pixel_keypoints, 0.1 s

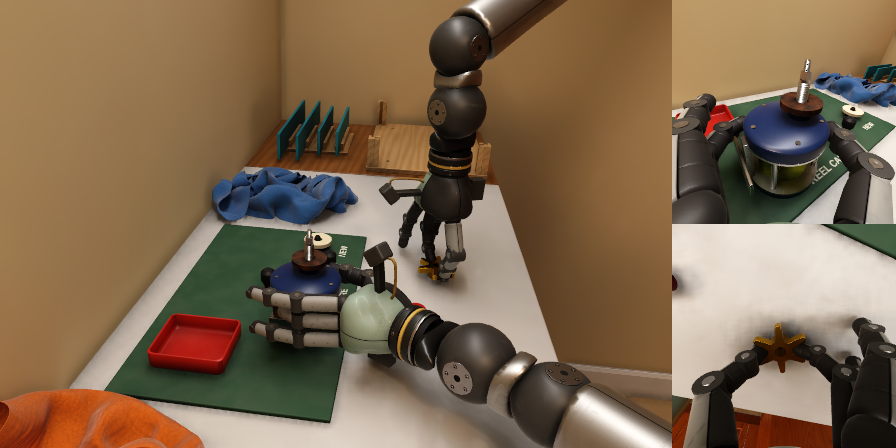R 152 57 853, -4 90 44, -26 -44 86, 25, tips 0 -27 144, 23 78 145, 0 16 146, -23 78 145. L -34 77 696, -73 -25 64, 68 -30 67, 80, tips 0 52 145, 23 -77 145, 0 -46 147, -23 -77 145. Base. Camera 447, 3 -90 -44

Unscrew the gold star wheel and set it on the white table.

R608447501605569498592545503t500499500i500500501m500501500r500499500 L548642500495573493446611508t500461492i500500500m500558479r500500500 B500500500
